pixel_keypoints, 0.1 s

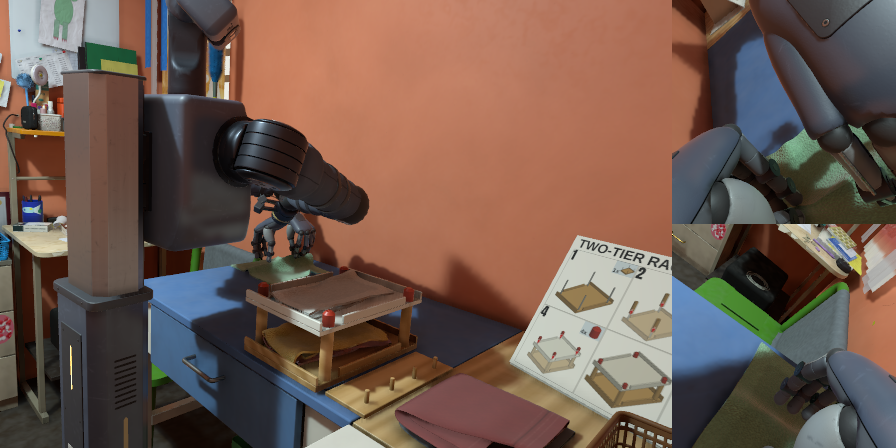R -222 98 1481, -8 98 18, -68 -18 71, 38, tips 15 21 124, 21 73 126, 4 73 125, -13 74 122, -28 76 109. L -127 98 1559, -8 98 18, -69 -18 70, 0, tips 15 -32 124, 21 -47 125, 3 -45 124, -12 -47 121, -28 -49 109. Base. Camera 432, 7 -98 -18

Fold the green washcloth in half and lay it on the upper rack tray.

R429488500434549498421542502t500499500i500501500m500501500r500501500l500501500 L463489499458543499462545499t506458479i497522488m502509494r500500500l500499500 B500500500
